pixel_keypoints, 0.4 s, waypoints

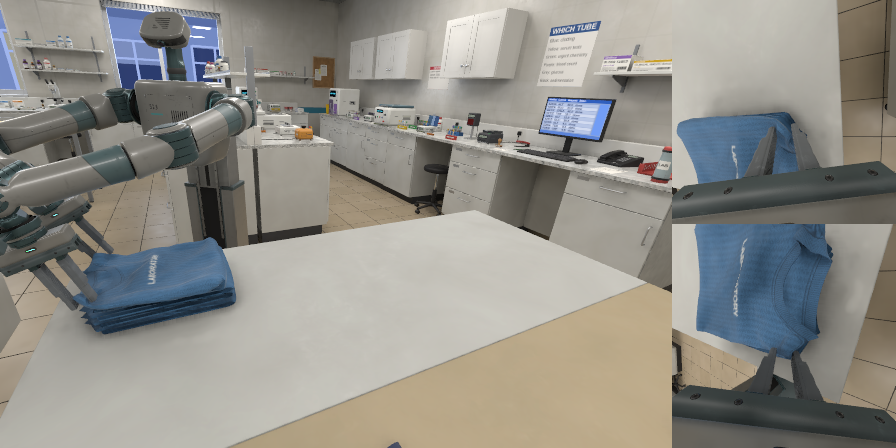R -667 83 930, 39 75 53, -81 55 -18, 28. L -570 169 732, 24 84 49, -87 41 -27, 28. Base. Camera 555, 4 -92 -38

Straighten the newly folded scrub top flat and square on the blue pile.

R227489490267534489249546487 L207541493226614487250601490 B500500500
